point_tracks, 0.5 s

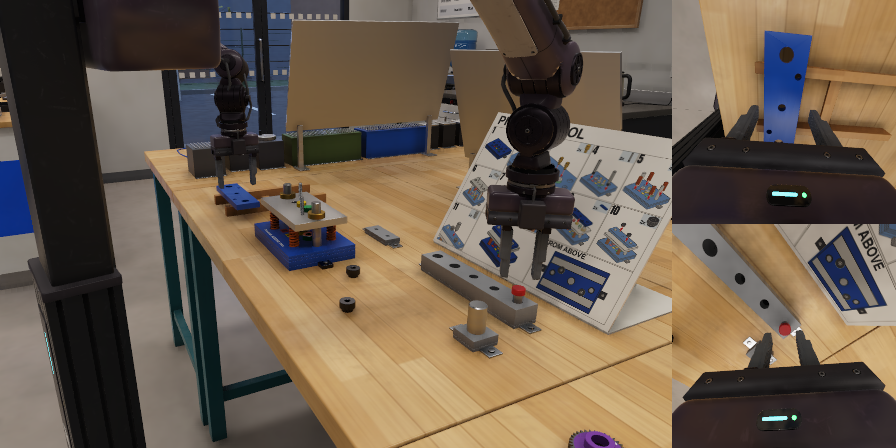R 272 66 771, 0 94 33, 98 6 -19, 34. L -253 -109 1336, 1 95 33, 90 -15 41, 72. Base. Camera 403, -1 -94 -33
0: (529.1, 189.5, 0.732)
1: (500.5, 266.4, 0.776)
2: (538.4, 269.3, 0.766)
10: (233.0, 133.6, 1.297)
11: (253.5, 178.5, 1.355)
12: (218.4, 182.6, 1.317)
base: (0.000, 0.000, 0.000)

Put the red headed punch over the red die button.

0: (526.1, 207.0, 0.744)
1: (508.0, 282.6, 0.786)
2: (526.5, 284.0, 0.781)
10: (233.0, 133.6, 1.297)
11: (253.6, 178.5, 1.355)
12: (218.5, 182.6, 1.317)
